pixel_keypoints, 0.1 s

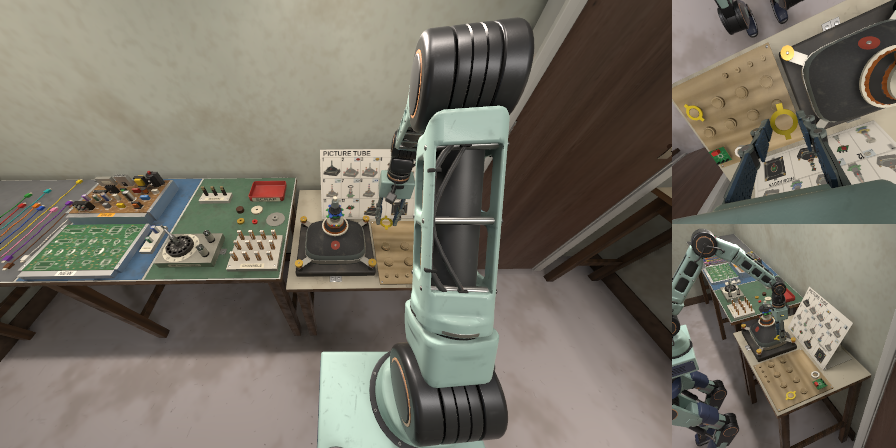R 179 -17 783, 0 66 75, -99 -8 7, 45. Base. Camera 752, 0 -66 -75

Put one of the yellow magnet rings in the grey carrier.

R551434449553480449537474461 B500500500
